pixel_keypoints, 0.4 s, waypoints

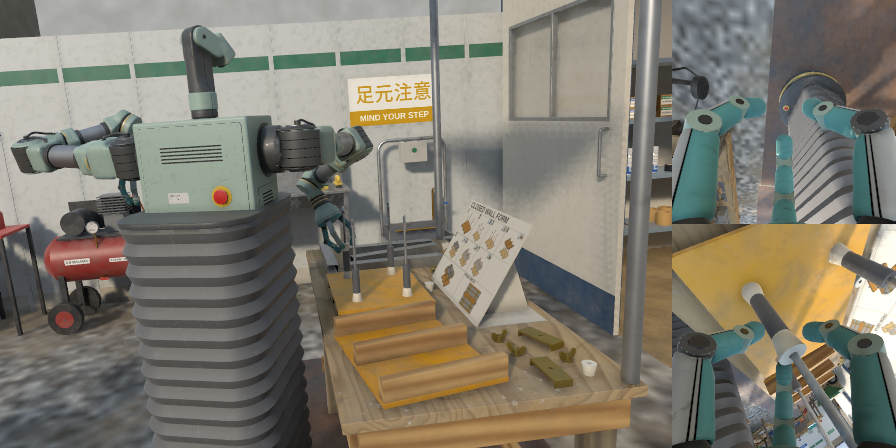R 25 70 1708, 48 86 -16, 62 -46 -64, 43, tips 0 -29 147, 25 14 146, -26 15 146. L -636 -78 1652, 7 98 20, 72 -19 67, 41, tips 0 28 146, 25 -14 147, -25 -14 147. Base. Camera 537, -7 -98 -21

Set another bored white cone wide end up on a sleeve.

R489481501499534503512520500t500498500i502501500m499500500 L297407500314460502292465498t500500500i501500500m500500500 B500500500
